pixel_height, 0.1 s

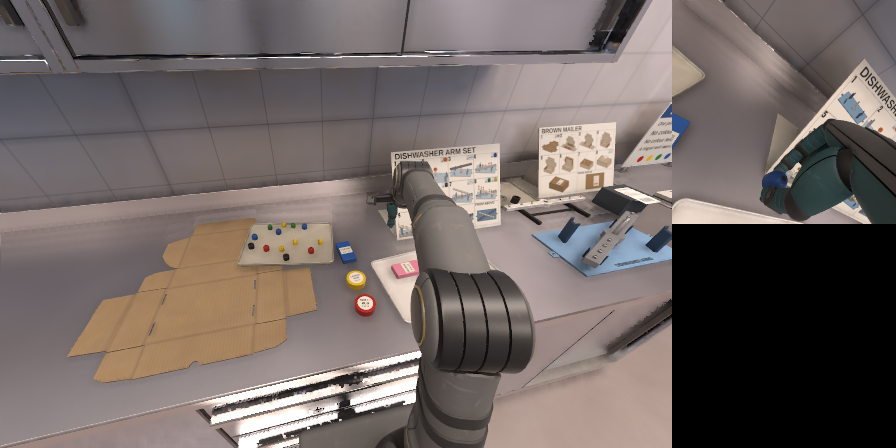R 154 409 549, 1 100 0, 12 0 99, 7, tips 13 26 104, 13 52 105, 6 38 53. Base. Camera 565, 0 61 80, 100 0 0

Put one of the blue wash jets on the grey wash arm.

R390220156500500500493t501510497i501490497m500500500 B496450501
